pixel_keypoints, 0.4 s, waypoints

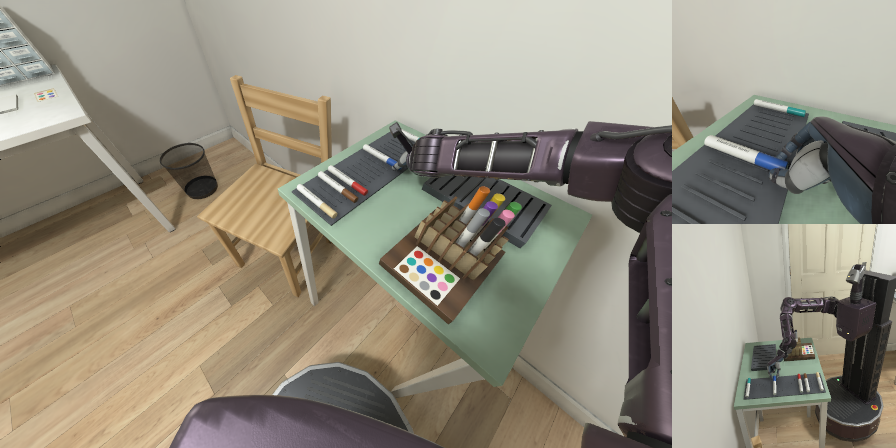R 159 -150 611, -41 16 90, 73 -54 43, 3, tips 13 27 104, 14 51 105, 6 36 58, -8 34 52, -17 33 47. Base. Camera 409, 0 -61 -79

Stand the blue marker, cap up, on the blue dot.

R601365466561404475565400470t502514495i502485495m500500496r499500497l500500497 B500500500
